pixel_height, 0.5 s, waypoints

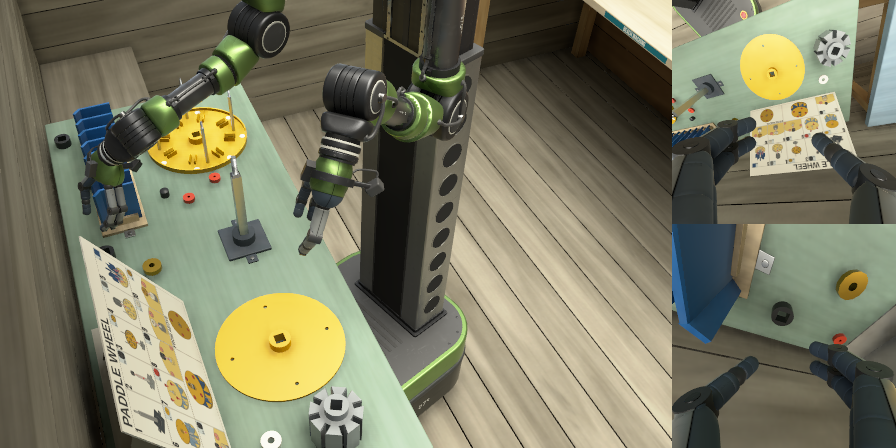R -514 1106 1116, -28 90 -33, 77 0 -63, 55, tips 0 -37 145, 12 35 147, -12 35 147. L -53 837 815, -35 94 0, 1 0 -100, 60, tips 0 39 145, 12 -38 147, -12 -38 147. Base. Camera 1230, 0 71 70, 100 1 0

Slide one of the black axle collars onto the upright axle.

R103241054500498500501t500499500i500500500m500500500 L305228393500500500500t500500500i500500500m500500500
